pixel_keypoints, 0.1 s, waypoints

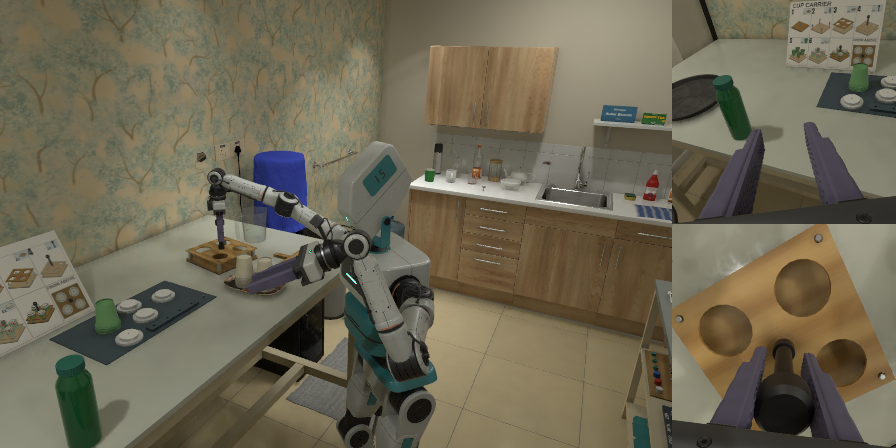R -481 54 2013, -1 94 34, 26 33 -91, 37. L -189 139 1134, -92 36 17, 4 -34 94, 42. Base. Camera 1920, 2 -94 -34

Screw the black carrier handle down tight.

R383477500384513503385522497 L465560500422578500417595500 B500500500
